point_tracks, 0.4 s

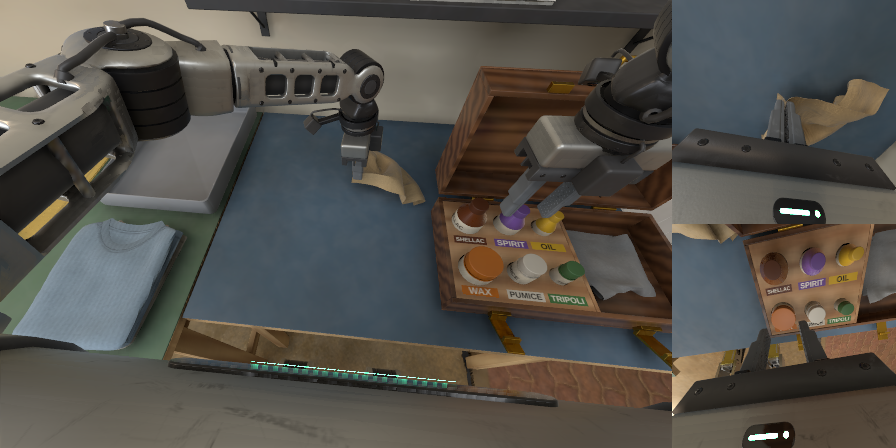R 258 -24 347, 0 53 85, 100 4 -2, 41. L 49 -114 577, 7 54 84, 19 -83 52, 2. Base. Head 5 58. Camera 485, 0 -53 -85
0: (608.7, 130.5, 0.245)
1: (505.2, 204.5, 0.348)
2: (551.4, 206.1, 0.346)
10: (357.5, 125.2, 0.476)
11: (357.9, 167.8, 0.583)
12: (356.4, 175.1, 0.571)
base: (0.000, 0.000, 0.000)
head: (0.087, 1.011)

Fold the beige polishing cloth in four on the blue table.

0: (608.8, 130.6, 0.245)
1: (505.4, 204.5, 0.348)
2: (551.6, 206.1, 0.346)
10: (345.9, 114.5, 0.443)
11: (348.6, 161.4, 0.550)
12: (346.9, 170.1, 0.537)
